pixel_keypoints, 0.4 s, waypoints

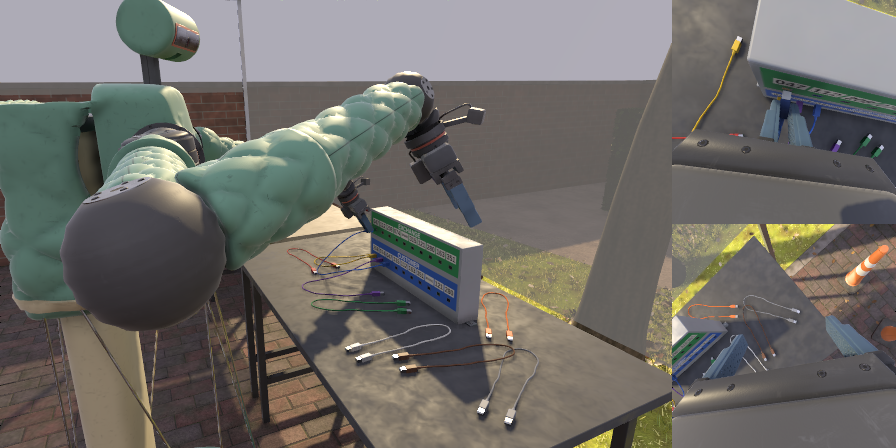R 219 -26 755, 51 83 21, -7 28 -96, 110. L 108 13 1500, 49 76 44, 41 24 -88, 13. Base. Camera 590, -2 -96 -28

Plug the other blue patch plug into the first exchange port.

R594385500619463500635491499 L518462505536504509533502501 B500500500
